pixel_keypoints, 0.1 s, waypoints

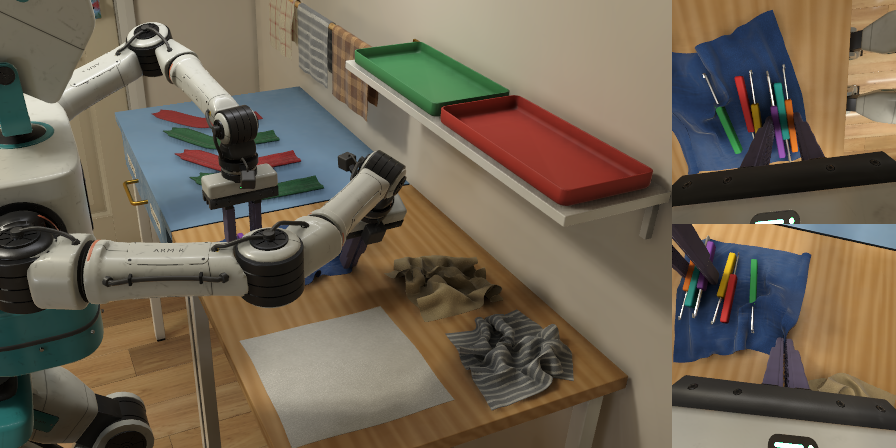R 24 65 1400, -19 55 81, 91 -22 36, 4. L -172 55 1430, 0 87 50, -90 22 -38, 33. Base. Camera 1554, 0 -87 -50

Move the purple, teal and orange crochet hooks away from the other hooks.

R525496501504554500519549501 L403461501395548502419540500 B500500500
